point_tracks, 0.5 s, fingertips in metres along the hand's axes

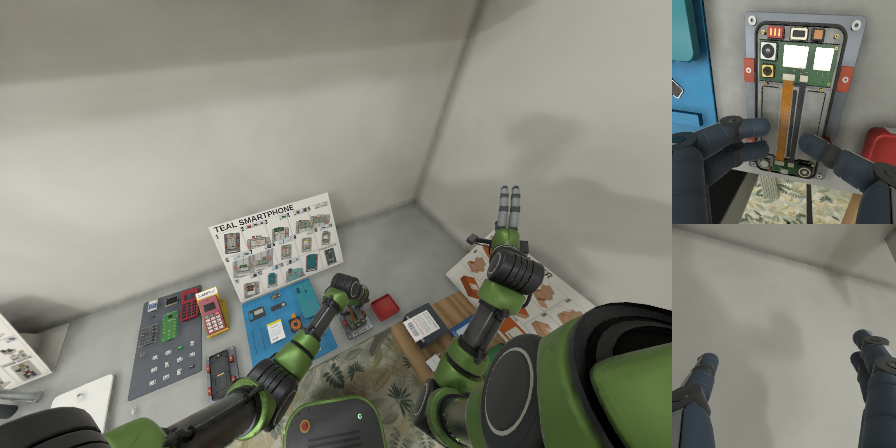R 470 -40 627, 34 -81 48, -34 -58 -74, 126, tips 0 -75 146, 12 74 147, -12 74 147. L 62 350 913, -14 72 68, 90 -19 39, 24, tips 0 21 130, 12 -20 131, -12 -20 131. Base. Camera 1707, 0 -68 -73
0: (503.9, 245.4, 0.569)
1: (497.5, 223.8, 0.681)
2: (509.0, 190.7, 0.573)
3 thumb: (0.000, -0.075, 0.146)
4 index: (0.012, 0.074, 0.147)
5 middle: (-0.012, 0.074, 0.147)
10: (356.3, 294.0, 0.832)
11: (354.9, 307.0, 0.922)
12: (345.4, 310.7, 0.904)
13 thumb: (0.000, 0.021, 0.130)
14 index: (0.012, -0.020, 0.131)
15 middle: (-0.012, -0.020, 0.131)
base: (0.000, 0.000, 0.000)

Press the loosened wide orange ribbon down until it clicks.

0: (503.5, 245.2, 0.570)
1: (497.2, 223.7, 0.682)
2: (508.5, 190.5, 0.574)
10: (353.1, 295.3, 0.831)
11: (352.1, 308.3, 0.921)
12: (342.5, 312.0, 0.904)
13 thumb: (0.000, 0.022, 0.130)
